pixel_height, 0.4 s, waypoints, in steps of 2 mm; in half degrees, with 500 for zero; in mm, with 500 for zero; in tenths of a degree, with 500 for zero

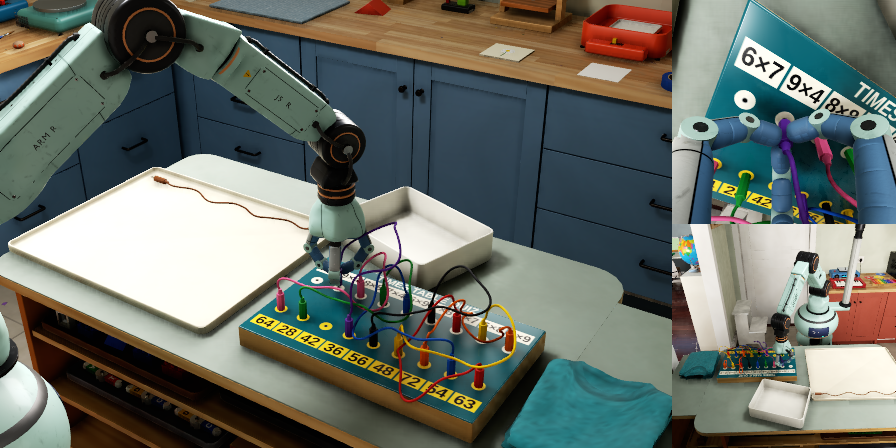R -13 808 1257, 0 100 1, 83 1 -56, 9, tips 0 -11 128, 12 4 129, -13 4 130. Base. Camera 1669, -1 49 87, 100 2 0

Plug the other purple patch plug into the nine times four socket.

R337277430500500500491t500505497i489496493m512495491 B500500500
